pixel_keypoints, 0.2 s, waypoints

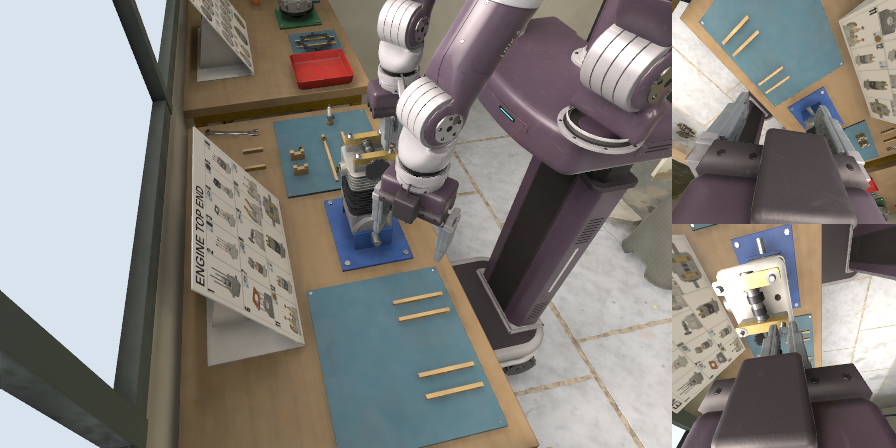R 108 -160 813, 2 66 75, 98 -17 12, 14. L 115 19 654, 2 66 75, -83 -41 38, 94. Base. Camera 787, -2 -66 -75

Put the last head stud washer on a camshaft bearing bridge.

R560291502547377502561373501 L582431500 B500500500
